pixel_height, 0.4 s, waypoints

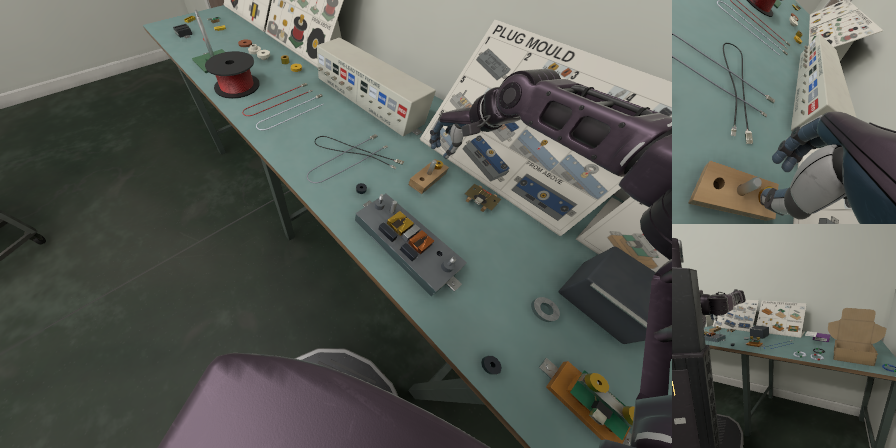R 241 395 466, 0 100 0, -41 0 91, 25, tips 12 21 105, 20 58 106, 6 58 105, -8 34 56, -18 33 50. Base. Camera 500, 0 84 55, 100 0 0

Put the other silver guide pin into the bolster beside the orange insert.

R433163058500500500501t500500500i501501499m500500500r500500499l499500500 B500500500
